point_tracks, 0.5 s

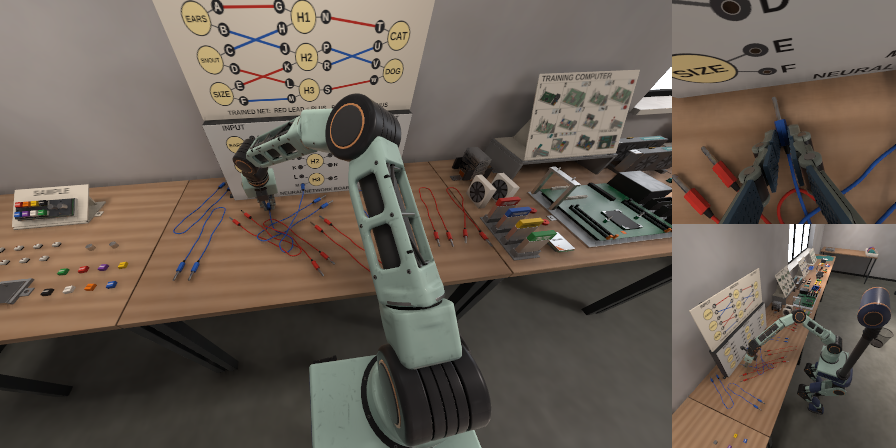R -253 -71 837, -11 37 92, 96 -20 20, 13. Base. Head -7 47. Camera 592, 0 -68 -73
0: (261.2, 187.6, 0.726)
1: (262.8, 204.9, 0.834)
2: (271.9, 203.3, 0.840)
base: (0.000, 0.000, 0.000)
head: (-0.127, 0.825)

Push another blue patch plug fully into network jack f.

0: (258.1, 180.8, 0.699)
1: (262.3, 199.1, 0.808)
2: (267.9, 198.2, 0.812)
head: (-0.127, 0.824)
